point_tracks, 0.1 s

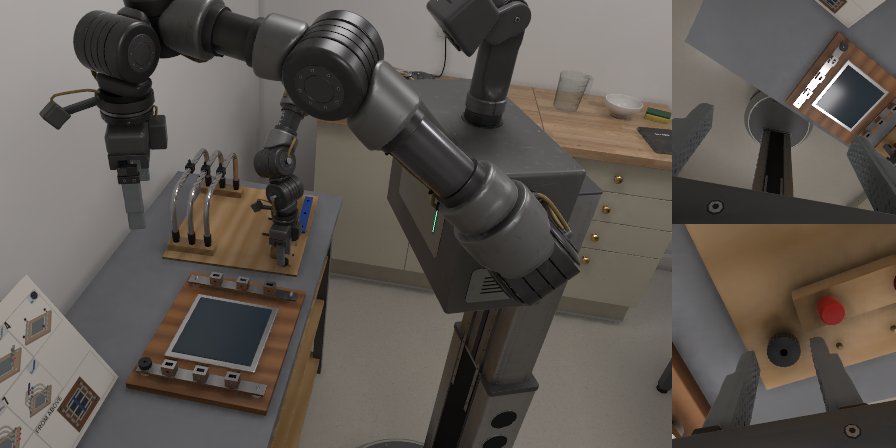R -142 86 1609, -7 81 58, 24 -56 80, 42. L -272 -40 817, -7 81 58, -21 -58 79, 110. Base. Camera 1054, 7 -81 -58
0: (283.3, 218.7, 1.539)
1: (279.1, 261.5, 1.584)
2: (286.2, 247.8, 1.633)
10: (126.8, 114.2, 0.748)
11: (140.9, 170.0, 0.869)
12: (135.7, 221.1, 0.766)
base: (0.000, 0.000, 0.000)

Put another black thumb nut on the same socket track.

0: (283.3, 222.5, 1.546)
1: (279.0, 265.0, 1.591)
2: (286.1, 251.3, 1.641)
10: (127.0, 114.1, 0.748)
11: (141.0, 169.8, 0.869)
12: (135.9, 220.9, 0.766)
